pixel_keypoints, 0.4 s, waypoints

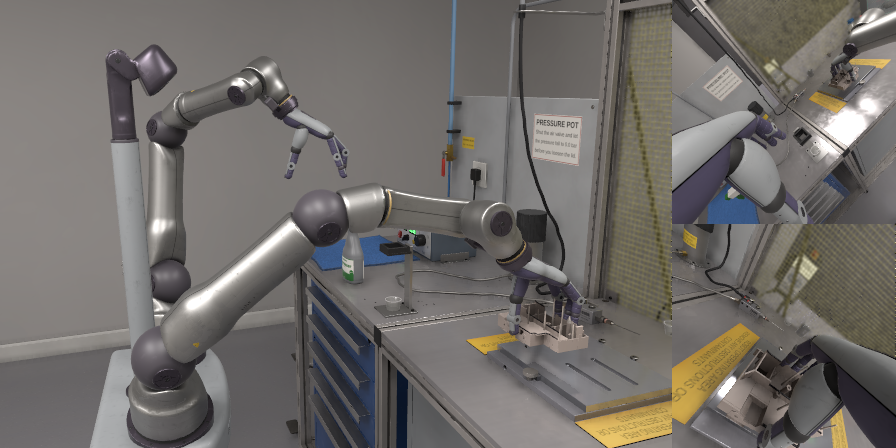R 389 187 1144, 8 97 24, 95 -14 29, 92, tips 16 -3 137, 27 105 138, 5 105 138, -17 105 134. L -46 -120 1389, 1 97 22, -99 4 -12, 106, tips 17 12 136, 28 -115 137, 6 -116 138, -18 -116 134. Camera 1443, -1 -97 -23

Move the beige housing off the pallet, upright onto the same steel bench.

R626537583604625583645615578t500521501i499489501m500494500r500496500 L478344500452423500506420500
